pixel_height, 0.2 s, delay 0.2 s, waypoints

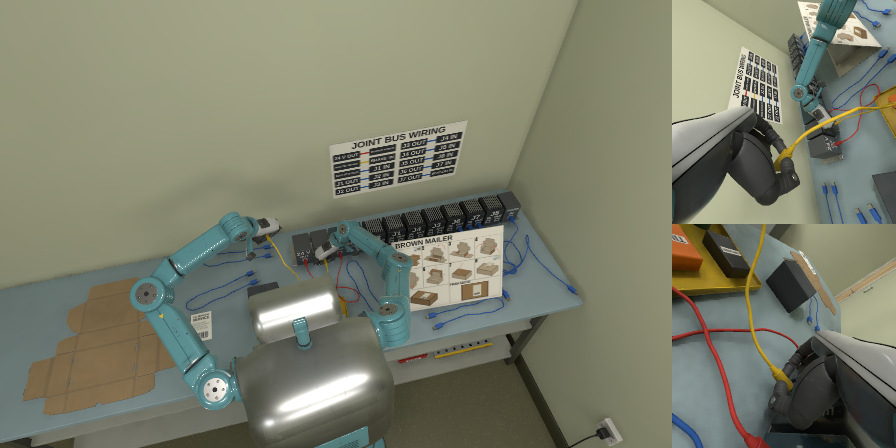R -121 1460 981, -5 99 13, -95 -1 -32, 1, tips 18 35 106, 18 57 108, 7 45 63. L -282 1095 841, -21 94 26, -78 0 -63, 2, tips 18 -34 106, 19 -57 108, 7 -45 63. Base. Camera 1492, -4 78 63, 100 5 0

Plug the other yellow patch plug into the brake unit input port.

R324258033500499500499t501522486i505478484m500499500 L266237397500498500499t502490495i502510493m500500500 B500500500
